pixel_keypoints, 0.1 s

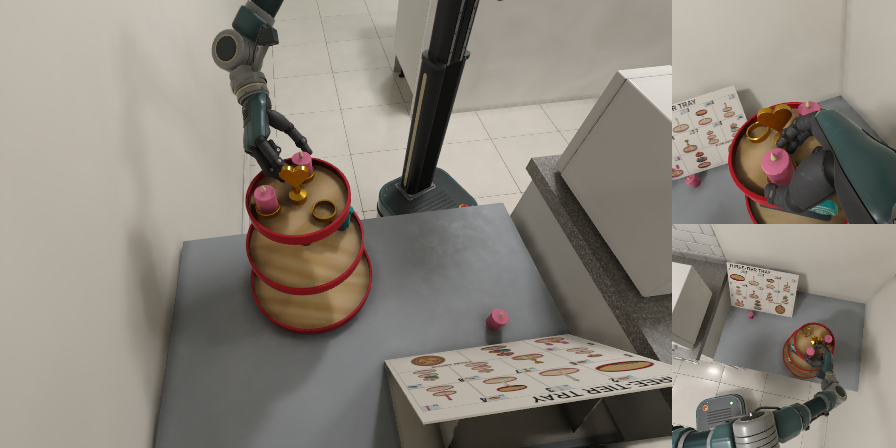R -69 -116 662, 72 59 36, -37 77 -51, 45, tips 14 17 124, 24 77 125, 6 77 125, -10 41 62, -21 39 57. Base. Camera 1579, -3 -58 -81

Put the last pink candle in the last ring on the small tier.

R401326489462376492446415488t500500500i500500500m500500500r500500502l500500502 B500500500
